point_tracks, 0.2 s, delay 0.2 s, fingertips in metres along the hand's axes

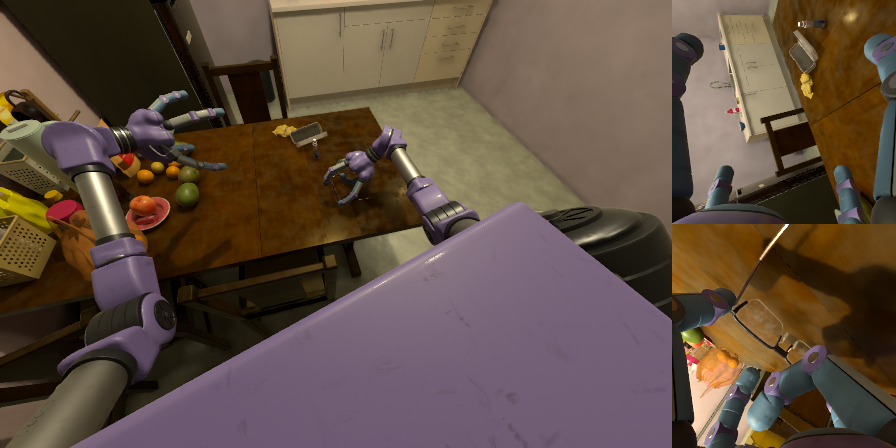R 4 -151 954, -68 54 50, 25 81 -53, 134, tips 0 -75 179, -26 0 113, 0 79 181, -55 0 179. L -396 -272 688, 52 -40 75, 42 89 19, 195, tips 0 110 179, 110 0 179, 0 -110 179, -110 0 179. Camera 757, 0 -55 -84
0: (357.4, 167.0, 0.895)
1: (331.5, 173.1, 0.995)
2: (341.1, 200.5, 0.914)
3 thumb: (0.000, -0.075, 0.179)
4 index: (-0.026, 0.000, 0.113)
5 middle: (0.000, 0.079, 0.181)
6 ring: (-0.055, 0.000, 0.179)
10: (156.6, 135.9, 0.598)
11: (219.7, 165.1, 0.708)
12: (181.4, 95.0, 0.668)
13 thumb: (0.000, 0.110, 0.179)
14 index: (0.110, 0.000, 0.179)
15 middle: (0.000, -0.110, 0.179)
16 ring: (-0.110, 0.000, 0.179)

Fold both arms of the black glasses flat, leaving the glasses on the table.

0: (348.5, 155.8, 0.867)
1: (325.2, 167.4, 0.970)
2: (328.0, 187.0, 0.871)
3 thumb: (0.000, -0.062, 0.178)
5 middle: (0.000, 0.062, 0.181)
